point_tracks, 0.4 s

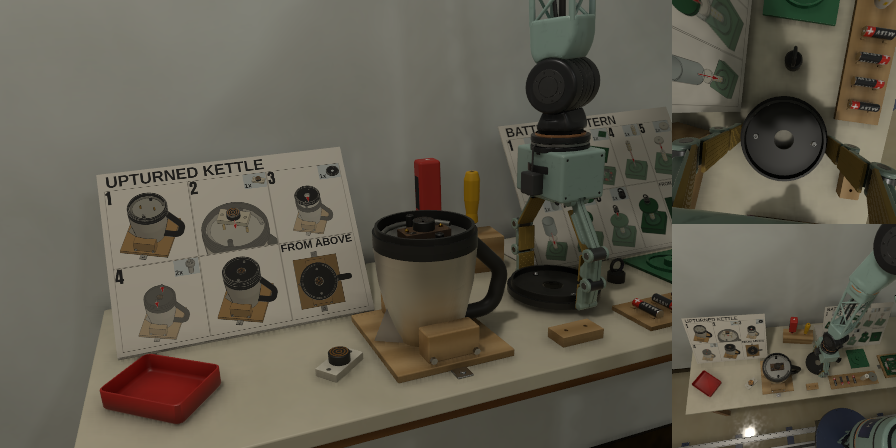R 377 104 977, 7 95 30, 29 26 -92, 151. Camera 1194, -7 -95 -29
0: (555.4, 217.0, 0.941)
1: (522.8, 266.5, 1.055)
2: (586.9, 302.4, 0.898)

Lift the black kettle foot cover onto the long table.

0: (555.3, 222.0, 0.943)
1: (520.0, 269.3, 1.065)
2: (590.4, 309.6, 0.892)
